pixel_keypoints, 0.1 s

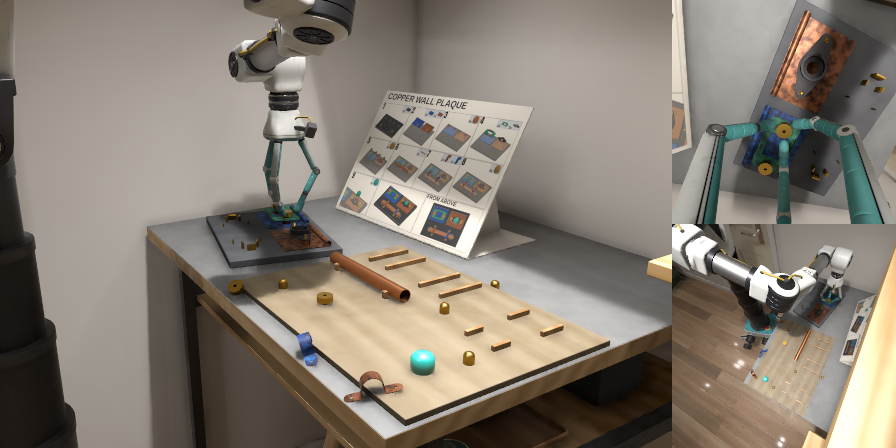R -102 -33 1318, 0 96 29, -97 7 -21, 30, tips 0 -22 200, 19 10 200, -18 10 199. Base. Camera 406, -1 -96 -29

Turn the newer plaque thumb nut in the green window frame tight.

R448389500460471511440479489t500500500i500500500m500500500 B500500500
